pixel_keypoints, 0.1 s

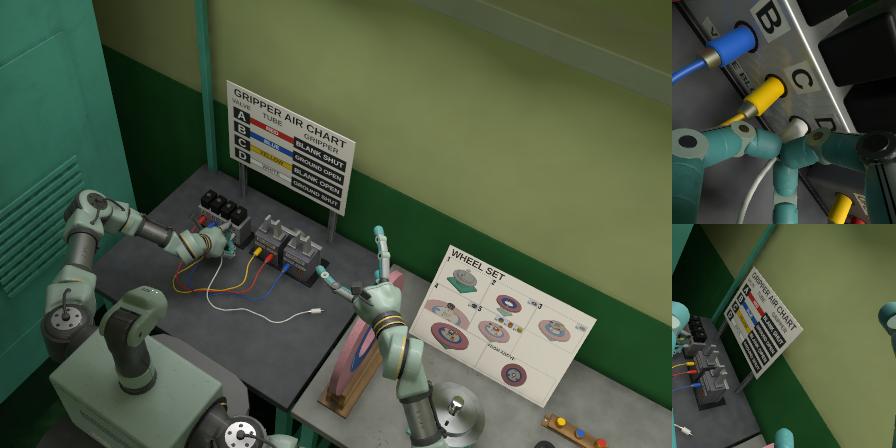R 49 74 1308, -30 -71 64, 95 -26 16, 142, tips 0 -82 147, 71 41 147, -71 41 147. L -329 46 1986, 33 -7 94, 40 -89 -21, 4, tips 0 6 129, 11 -5 133, -11 -5 133. Base. Camera 1637, 9 -63 -77

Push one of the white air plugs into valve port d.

R543622501485568501560536501t500500500 L372529499392520499391526499t500500500i488506492m512506492 B500500500
